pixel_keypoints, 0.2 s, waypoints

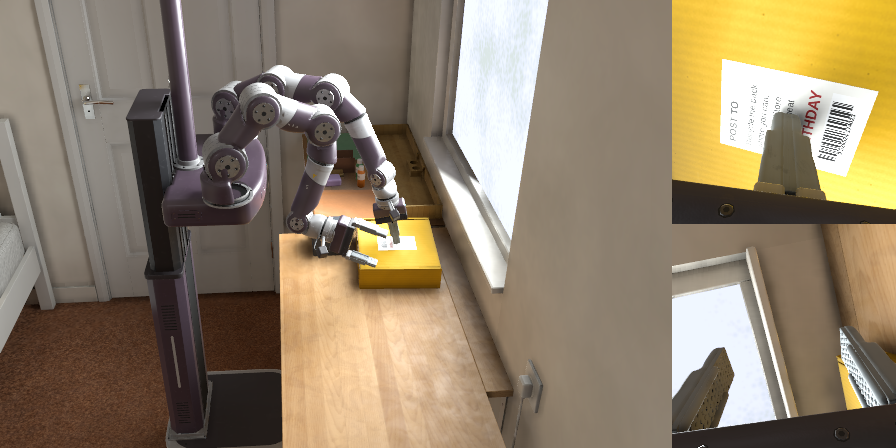R 111 64 1864, 94 34 -8, -25 80 54, 88. L 182 43 2117, 23 84 50, -97 19 13, 0. Base. Camera 1209, 0 -86 -51

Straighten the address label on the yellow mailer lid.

R499511500 L549469501552522500562519500 B501500500
